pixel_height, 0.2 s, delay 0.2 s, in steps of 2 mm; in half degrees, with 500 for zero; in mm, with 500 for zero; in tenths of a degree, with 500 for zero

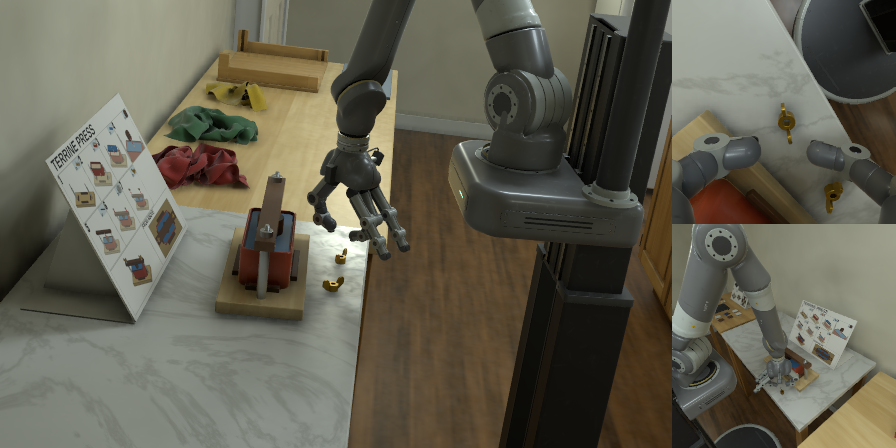R 91 754 1804, 0 100 0, 77 0 -64, 37, tips 0 -31 158, 30 124 157, 0 29 160, -30 125 157. Base. Camera 1654, 4 38 93, 99 -11 0

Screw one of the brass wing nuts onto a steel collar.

R343242442500495500501t500500500i500501500m500500500r500500500 B500500500
